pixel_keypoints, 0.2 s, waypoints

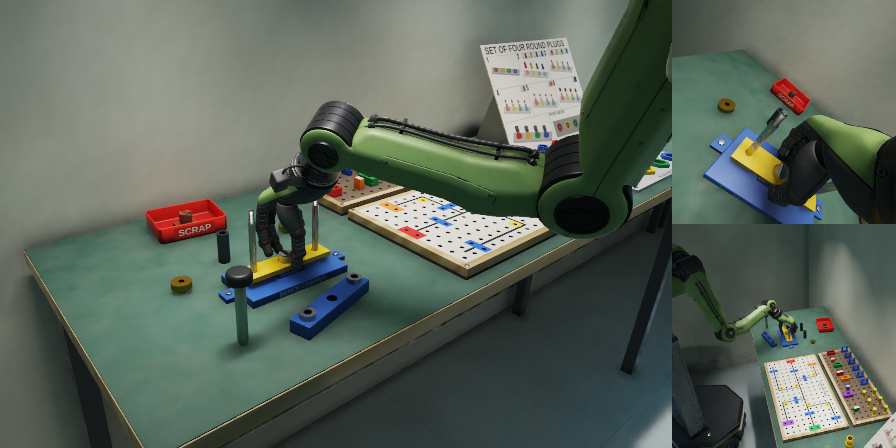R -77 43 786, 2 91 42, -64 -31 70, 44, tips 15 17 125, 24 76 126, 6 76 126, -10 42 59. Base. Camera 1174, 2 -91 -42

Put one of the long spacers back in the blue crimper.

R436408496453535498432514495t500501500i500501500m500501500r500499505 B500500500
